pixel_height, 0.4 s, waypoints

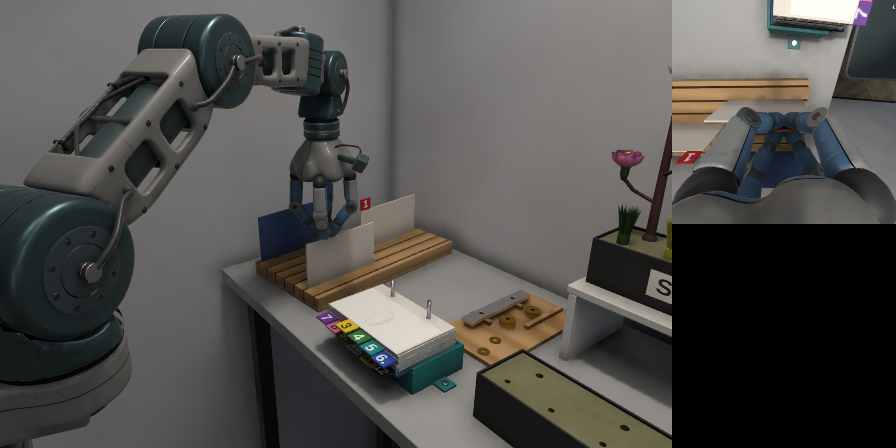R -28 338 844, 0 100 0, -100 0 10, 5, tips 0 -11 157, 12 0 158, 0 13 157, -13 0 157. Base. Camera 471, -1 37 93, 100 2 0

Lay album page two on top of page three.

R326210166507500505495t500524485i468500476m500468477r534500475 B500500500
